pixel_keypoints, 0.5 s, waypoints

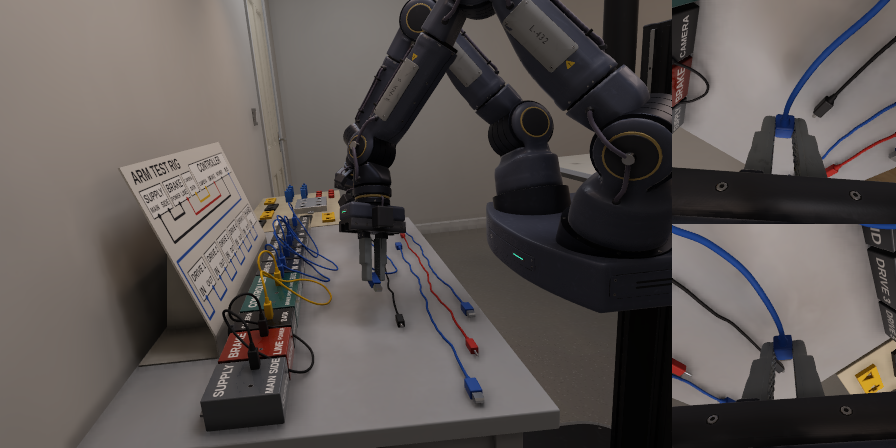R 53 -38 1256, -3 81 58, -90 -28 35, 15. L 65 87 758, 0 99 -16, 90 7 43, 15. Base. Camera 371, -10 -96 -25

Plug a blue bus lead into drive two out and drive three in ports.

R512405526503466501499461503 L520436552509528589503528589 B500500500
